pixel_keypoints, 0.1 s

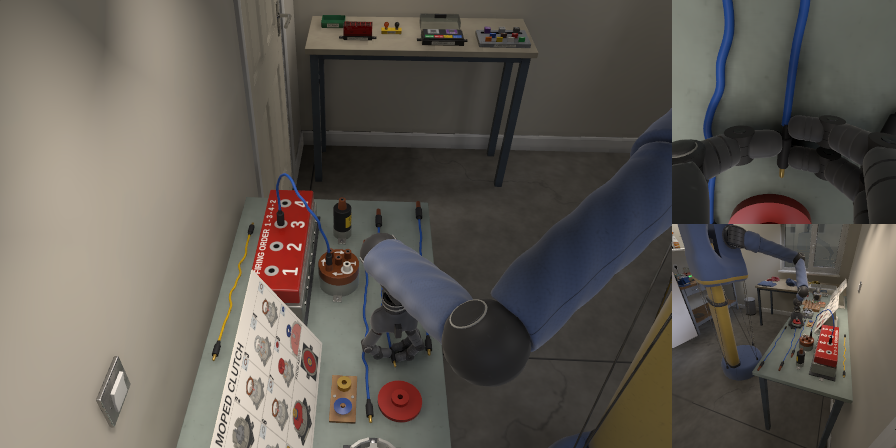R 138 326 1424, 2 78 62, 99 -10 9, 3, tips 0 -12 156, 15 12 159, -15 14 160. Base. Camera 1193, -1 -75 -66

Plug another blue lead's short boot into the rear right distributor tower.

R556644500551694501557693500t500519488i500482489m500481489 B500500500
